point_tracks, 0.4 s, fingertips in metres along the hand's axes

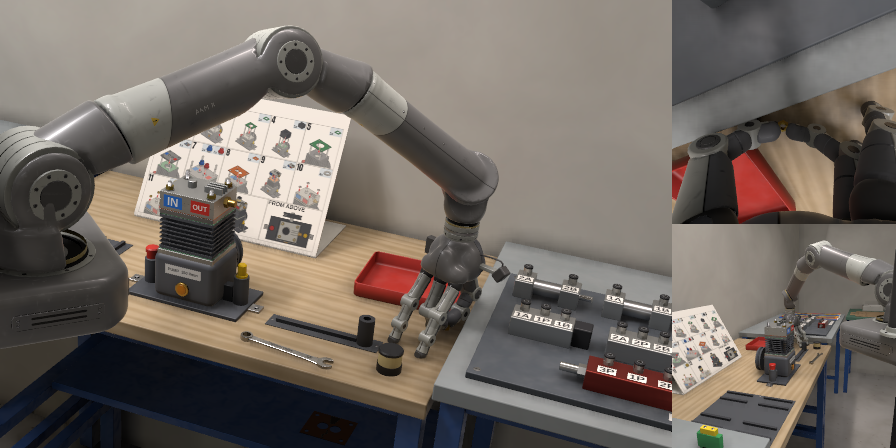R 196 181 1688, -10 92 38, -69 21 -69, 6, tips 0 -16 158, 30 106 171, 0 12 160, -30 105 171. Base. Camera 1596, 9 -92 -39
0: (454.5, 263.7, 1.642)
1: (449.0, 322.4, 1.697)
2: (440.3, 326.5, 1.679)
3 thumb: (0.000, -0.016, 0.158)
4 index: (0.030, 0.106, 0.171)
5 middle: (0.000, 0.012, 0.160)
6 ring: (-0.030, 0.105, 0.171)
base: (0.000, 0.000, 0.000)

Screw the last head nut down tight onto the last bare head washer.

0: (455.1, 239.3, 1.625)
1: (448.7, 299.5, 1.679)
2: (442.3, 302.9, 1.665)
3 thumb: (0.000, -0.011, 0.155)
4 index: (0.030, 0.097, 0.176)
5 middle: (0.000, 0.005, 0.156)
6 ring: (-0.030, 0.094, 0.176)
